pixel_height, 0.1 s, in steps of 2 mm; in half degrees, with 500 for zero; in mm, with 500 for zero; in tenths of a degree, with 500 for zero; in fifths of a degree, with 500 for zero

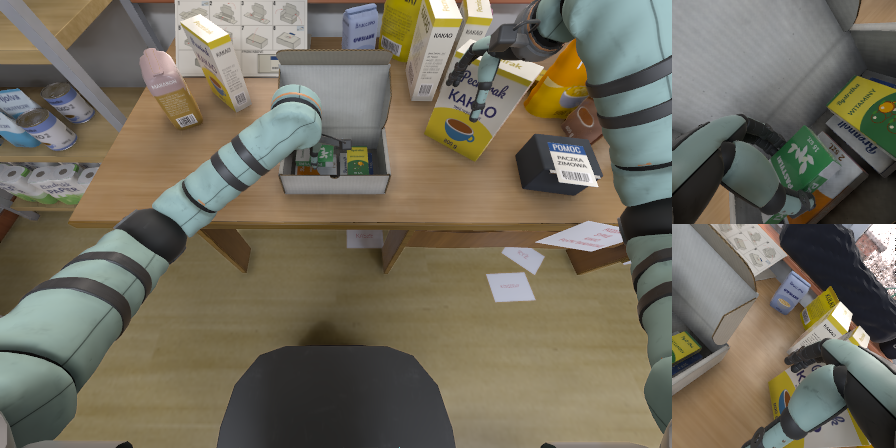R 218 277 393, -10 99 -6, -10 5 99, 81, tips 12 -12 103, 18 90 104, 4 90 105. L -48 435 413, 0 100 0, 0 0 -100, 47, tips 13 -9 105, 18 -68 105, 3 -69 105. Base. Head 0 48. Camera 1250, 0 88 47, 100 0 0

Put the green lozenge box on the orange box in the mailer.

R462096486t500500501i500500500m499500500 L315158399500500500485t500488499i500507499m500504499 B500500500
